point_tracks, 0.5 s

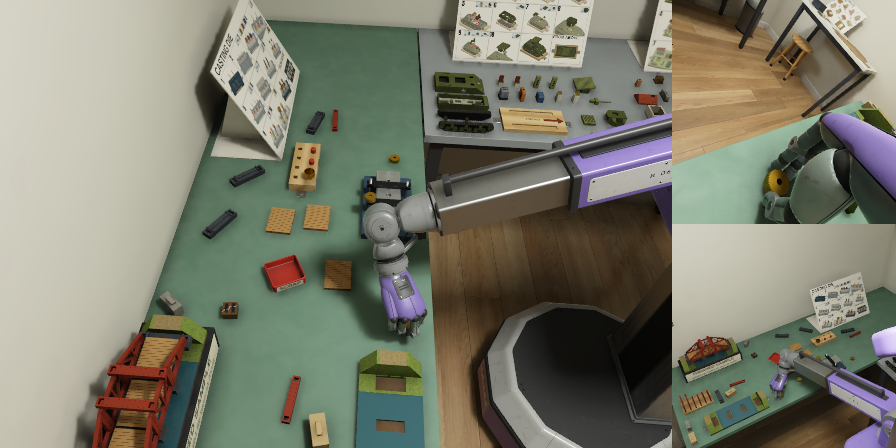R 143 202 1102, -2 66 75, 44 68 -59, 20, tips 15 26 122, 23 62 123, 6 62 123, -8 31 78, -18 32 70. Base. Camera 975, 2 -66 -75
0: (412.7, 288.6, 1.013)
1: (400.2, 314.7, 1.114)
2: (410.4, 330.3, 1.090)
3: (0.015, 0.026, 0.122)
4: (0.023, 0.062, 0.123)
5: (0.006, 0.062, 0.123)
6: (-0.008, 0.031, 0.078)
7: (-0.018, 0.032, 0.070)
base: (0.000, 0.000, 0.000)

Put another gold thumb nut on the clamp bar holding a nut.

0: (414.5, 279.0, 0.996)
1: (403.6, 309.4, 1.093)
2: (409.9, 318.8, 1.079)
3: (0.016, 0.036, 0.120)
4: (0.023, 0.057, 0.121)
5: (0.006, 0.058, 0.121)
6: (-0.008, 0.030, 0.071)
7: (-0.016, 0.030, 0.063)
